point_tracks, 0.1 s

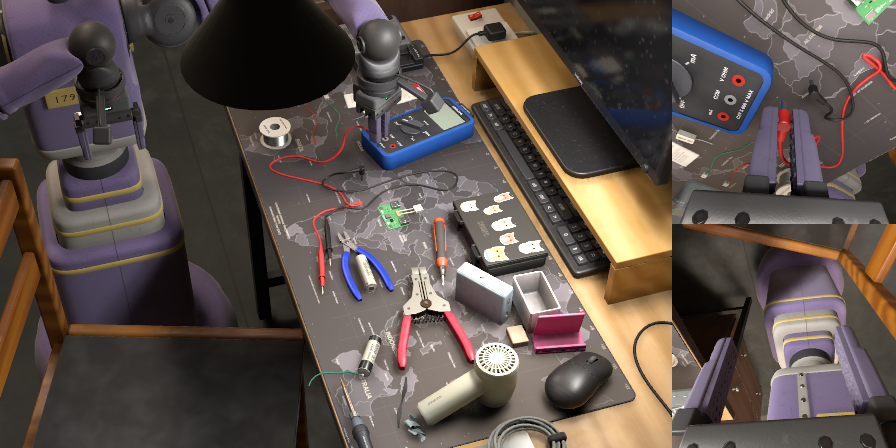R -328 -116 1649, 3 72 69, -96 21 -18, 68. L 69 -149 1814, 2 73 69, -64 54 -55, 8. Camera 1241, -3 -72 -69
0: (98.6, 78.2, 1.566)
1: (142.2, 138.4, 1.657)
2: (82.6, 150.0, 1.641)
10: (378.1, 70.4, 1.732)
11: (372.4, 135.6, 1.806)
12: (383.2, 127.0, 1.822)

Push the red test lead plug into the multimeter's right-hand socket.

0: (98.6, 78.2, 1.566)
1: (142.3, 138.4, 1.657)
2: (82.7, 150.2, 1.641)
10: (383.7, 67.7, 1.741)
11: (381.5, 131.8, 1.817)
12: (385.1, 124.4, 1.831)
